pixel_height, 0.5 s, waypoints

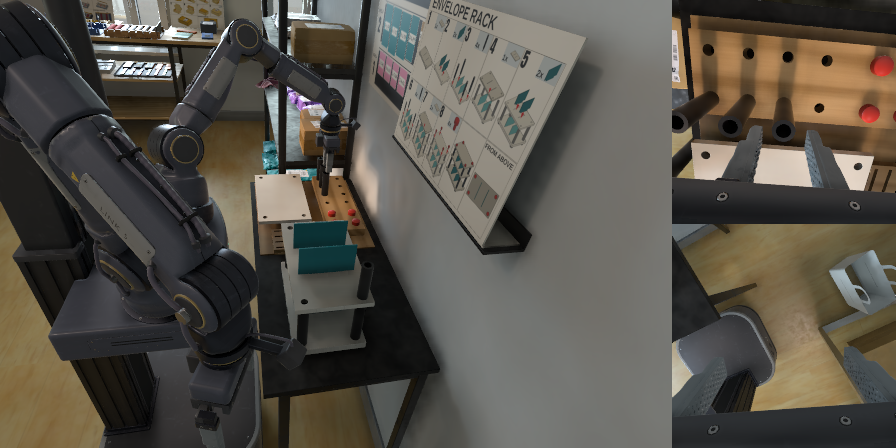R -100 530 288, 0 100 0, -14 0 -99, 110. L 25 619 1186, 0 100 0, 21 0 -98, 40. Base. Camera 772, 5 59 81, 100 -9 0

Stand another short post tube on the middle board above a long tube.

R232399242 L324184075 B500500500
